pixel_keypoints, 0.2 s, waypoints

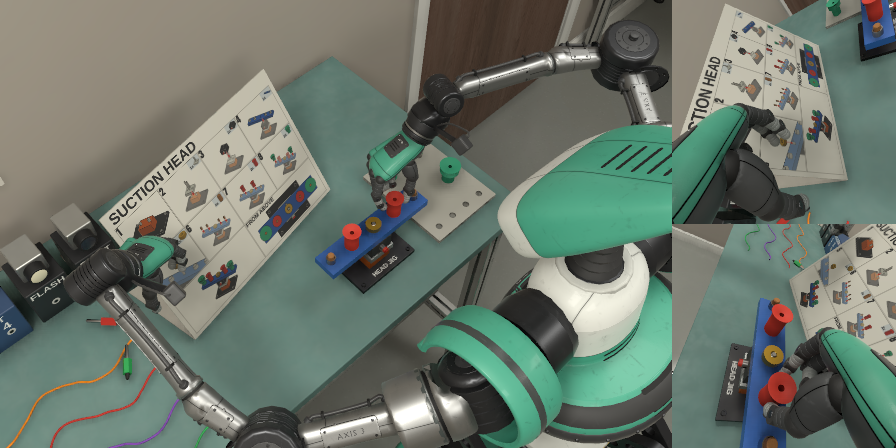R 104 -42 1370, 6 68 73, -92 33 -23, 18, tips 16 22 124, 16 66 125, 7 45 64, -10 42 56, -22 42 51. L -274 98 1198, 0 55 83, -29 80 -53, 65, tips 15 -7 125, 24 -87 126, 7 -87 125, -10 -41 66, -21 -39 59. Base. Camera 2099, -1 -56 -83

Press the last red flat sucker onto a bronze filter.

R555391499568457500542470498t499489500i499515501m500500506r500498506l500499503 L315531500319625499342555501t500500500i500500500m500500500l500500500
